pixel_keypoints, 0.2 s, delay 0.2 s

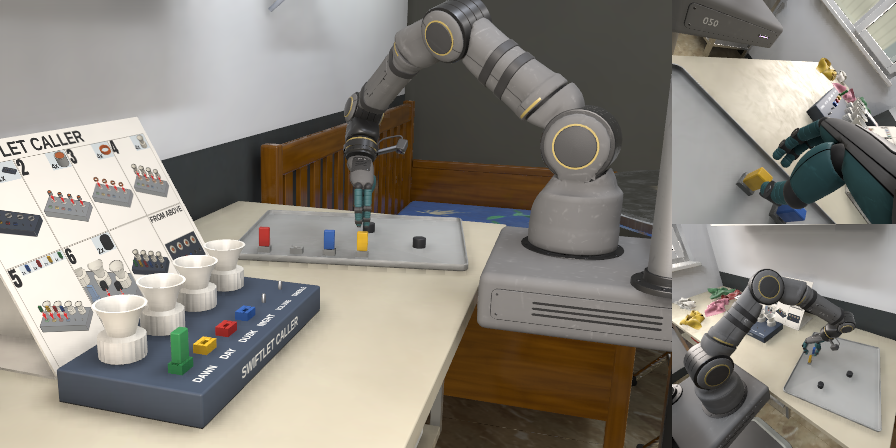R 51 -10 1356, -2 97 24, -12 23 -96, 26, tips 13 20 105, 20 59 105, 6 59 105. Base. Camera 395, 1 -97 -24

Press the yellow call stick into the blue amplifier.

R528413504527505502525512506t500504500i500497500m499498501 B500500500
